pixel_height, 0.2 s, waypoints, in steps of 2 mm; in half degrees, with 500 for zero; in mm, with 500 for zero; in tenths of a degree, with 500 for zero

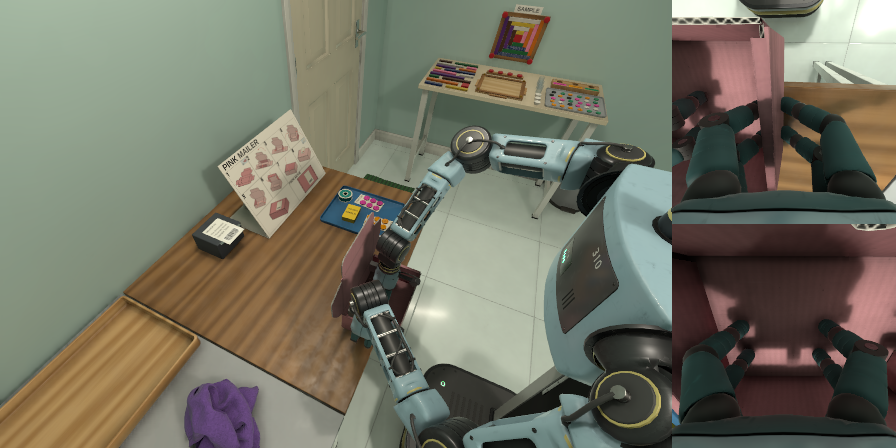R 147 859 531, 0 100 0, -43 0 -90, 71, tips 19 -44 131, 19 44 131, -19 42 131, -19 -43 131. L 85 844 392, 5 100 9, -44 10 -89, 3, tips 19 2 128, 19 -17 128, -19 -18 128, -19 2 129. Base. Camera 1636, 0 72 69, 100 0 0

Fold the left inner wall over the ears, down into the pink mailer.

R382293384499501499498t500505500i500503501m500503500r500499500 L365332394475500513497t500479486i500528485m500529484r500468473 B500500500
